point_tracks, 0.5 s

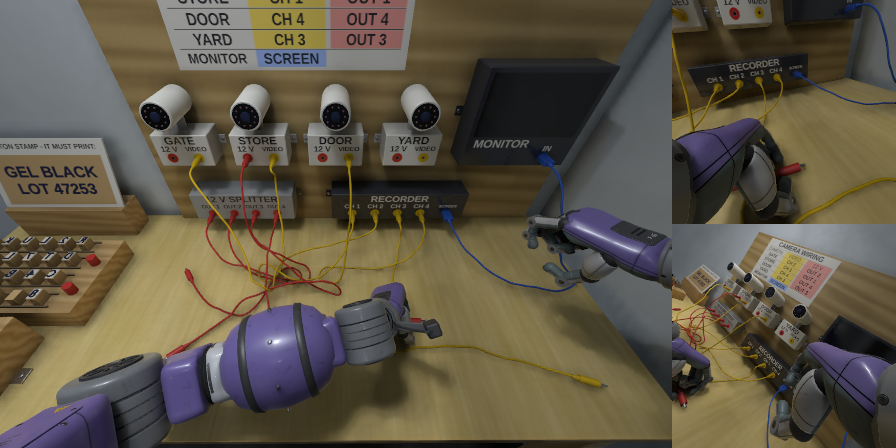R 308 52 434, -21 40 89, -43 -86 29, 12, tips 17 28 107, 17 67 108, 6 43 74, -10 40 66. L 143 193 557, 46 66 59, -3 68 -73, 12, tips 17 -27 106, 17 -66 108, 7 -43 74, -10 -40 66. Base. Head 0 43. Camera 515, 0 -74 -68
0: (622.0, 225.9, 0.327)
1: (542.1, 266.3, 0.429)
2: (528.7, 247.4, 0.439)
3: (0.017, 0.028, 0.107)
4: (0.017, 0.067, 0.108)
5: (0.006, 0.043, 0.074)
6: (-0.010, 0.040, 0.066)
10: (386.2, 288.8, 0.486)
11: (408.9, 328.4, 0.545)
12: (406.3, 313.1, 0.569)
13: (0.017, -0.027, 0.106)
14: (0.017, -0.066, 0.108)
15: (0.007, -0.043, 0.074)
16: (-0.010, -0.040, 0.066)
base: (0.000, 0.000, 0.000)
head: (-0.001, 0.742)

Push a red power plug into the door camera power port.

0: (621.8, 226.0, 0.327)
1: (541.9, 266.3, 0.430)
2: (528.5, 247.5, 0.439)
3: (0.017, 0.027, 0.107)
10: (386.2, 289.3, 0.487)
11: (408.5, 327.1, 0.549)
12: (406.5, 315.4, 0.567)
13: (0.017, -0.033, 0.106)
14: (0.017, -0.060, 0.108)
15: (0.007, -0.044, 0.074)
